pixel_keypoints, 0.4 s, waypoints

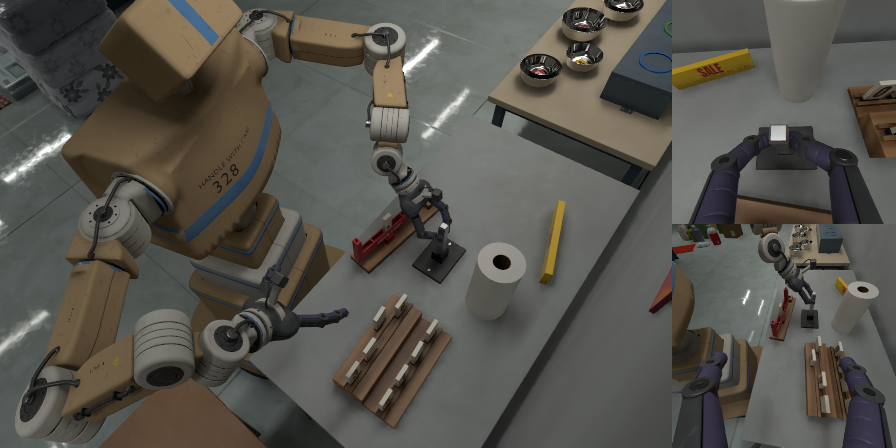R -51 120 812, 45 -22 87, 82 48 -31, 126, tips 0 -74 146, 0 74 147. L 246 22 1075, 58 71 40, -62 70 -35, 10, tips 0 10 144, 0 -16 145. Base. Camera 1706, -10 -55 -83

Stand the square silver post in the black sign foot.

R433639500439568500506632500 L578457500599521501608505503t500502500i500498500
